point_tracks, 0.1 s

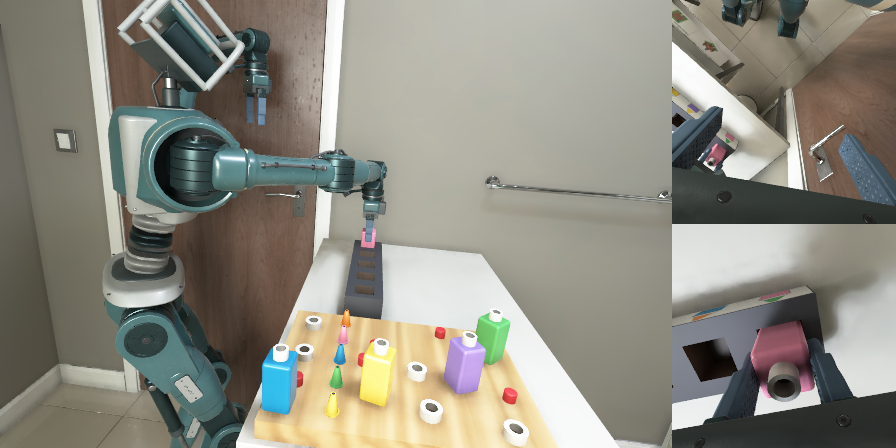R 105 37 1213, -6 95 30, 11 -29 95, 43. L -236 -305 1105, -7 95 29, -45 -29 84, 110. Base. Camera 479, 7 -95 -29
0: (371.1, 198.1, 1.178)
1: (367.3, 237.6, 1.184)
2: (367.9, 231.4, 1.243)
10: (254.7, 74.9, 1.070)
11: (248.6, 117.5, 1.160)
12: (260.8, 120.1, 1.050)
base: (0.000, 0.000, 0.000)

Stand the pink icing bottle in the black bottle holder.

0: (370.8, 199.9, 1.179)
1: (367.1, 239.0, 1.187)
2: (367.7, 233.3, 1.242)
10: (254.5, 74.9, 1.070)
11: (248.5, 117.5, 1.160)
12: (260.7, 120.0, 1.050)
